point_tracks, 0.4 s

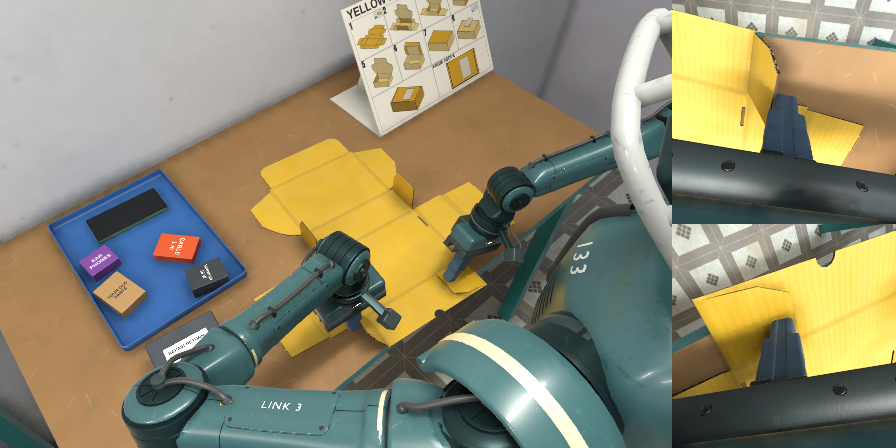R 220 96 1020, -35 74 58, -76 13 -64, 0. L 28 168 910, 9 58 81, -84 48 -26, 0. Base. Camera 879, -1 -63 -78
0: (482.5, 227.1, 0.951)
1: (453.6, 272.3, 1.027)
2: (447.0, 274.3, 1.014)
10: (346.6, 288.1, 0.812)
11: (346.7, 325.3, 0.907)
12: (356.5, 319.0, 0.912)
base: (0.000, 0.000, 0.000)

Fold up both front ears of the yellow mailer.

0: (481.2, 230.0, 0.955)
1: (452.4, 275.1, 1.030)
2: (445.8, 277.2, 1.017)
10: (362.9, 284.1, 0.836)
11: (377.5, 310.3, 0.937)
12: (386.5, 303.0, 0.937)
